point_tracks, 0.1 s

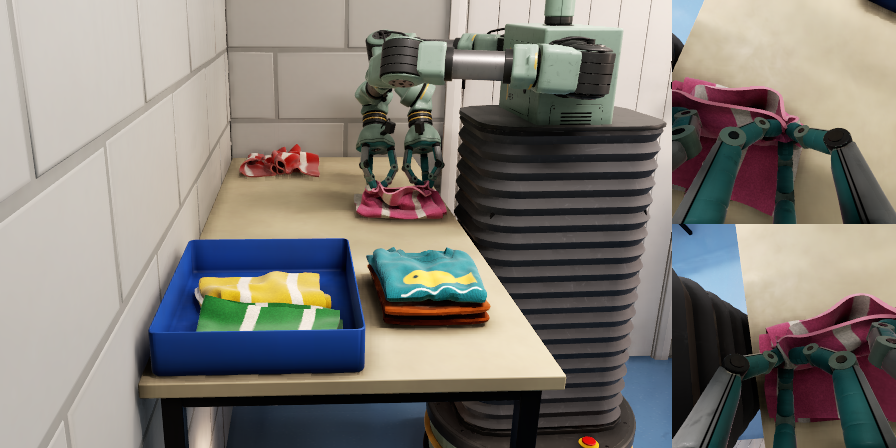R 219 -96 1667, 6 97 -24, -76 20 62, 5, tips 0 -7 145, 11 7 141, -8 7 144. L 97 -93 1653, 1 97 -25, -64 -18 -74, 6, tips 0 11 145, 12 -3 144, -10 -4 142. Base. Camera 506, 1 -95 -31
0: (420.8, 137.0, 1.696)
1: (429.6, 182.2, 1.659)
2: (421.1, 184.6, 1.674)
3: (0.000, -0.007, 0.145)
4: (0.011, 0.007, 0.141)
5: (-0.008, 0.007, 0.144)
10: (374.1, 137.6, 1.682)
11: (372.1, 183.2, 1.643)
12: (378.6, 185.6, 1.662)
13: (0.000, 0.011, 0.145)
14: (0.012, -0.003, 0.144)
15: (-0.010, -0.004, 0.142)
base: (0.000, 0.000, 0.000)

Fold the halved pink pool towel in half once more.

0: (419.1, 140.2, 1.720)
1: (432.5, 182.1, 1.668)
2: (416.2, 187.7, 1.697)
3: (0.000, 0.022, 0.122)
4: (-0.013, -0.007, 0.121)
5: (0.026, -0.015, 0.112)
10: (373.0, 140.8, 1.708)
11: (368.1, 182.9, 1.652)
12: (380.6, 188.6, 1.689)
13: (0.000, -0.018, 0.124)
14: (-0.023, 0.014, 0.112)
15: (0.023, 0.013, 0.114)
